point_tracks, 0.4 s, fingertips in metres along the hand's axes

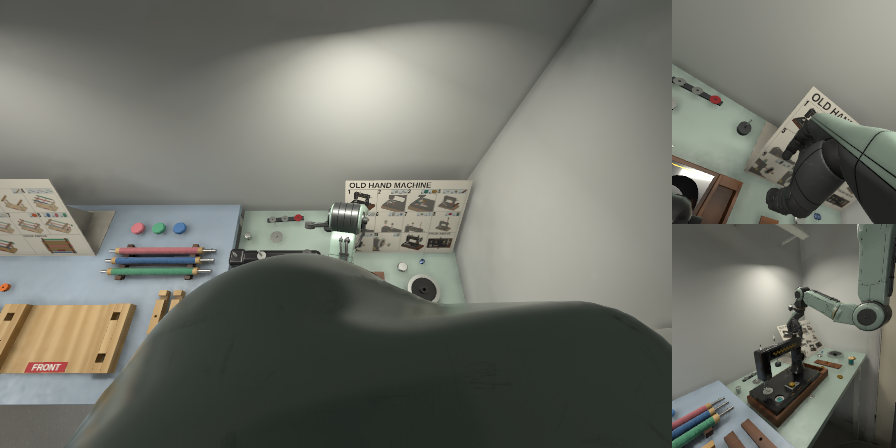R 43 34 862, 6 63 78, 20 -77 60, 32, tips 19 21 148, 19 92 150, 8 52 89, -13 49 80. Base. Camera 982, 0 -47 -88
0: (347.4, 208.6, 0.769)
1: (347.0, 240.0, 0.847)
2: (349.6, 227.2, 0.878)
3 thumb: (0.019, 0.021, 0.148)
4 index: (0.019, 0.092, 0.150)
5 middle: (0.008, 0.052, 0.089)
6 ring: (-0.013, 0.049, 0.080)
base: (0.000, 0.000, 0.000)

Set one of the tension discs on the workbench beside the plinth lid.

0: (323.6, 195.4, 0.752)
1: (328.9, 229.3, 0.826)
2: (327.1, 216.9, 0.860)
3 thumb: (0.020, 0.021, 0.148)
4 index: (0.019, 0.091, 0.150)
5 middle: (0.008, 0.052, 0.090)
